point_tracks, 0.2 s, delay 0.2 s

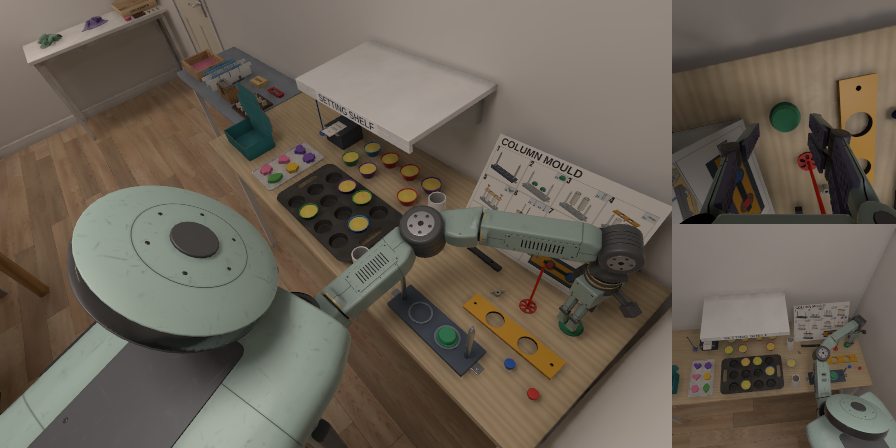R 569 207 870, 17 66 73, -89 42 -17, 62. Base. Camera 1764, -18 -66 -73
0: (596.5, 284.2, 0.782)
1: (592.6, 303.9, 0.877)
2: (565.2, 320.1, 0.863)
base: (0.000, 0.000, 0.000)

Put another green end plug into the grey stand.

0: (590.1, 291.8, 0.806)
1: (587.0, 310.1, 0.901)
2: (560.3, 326.0, 0.887)
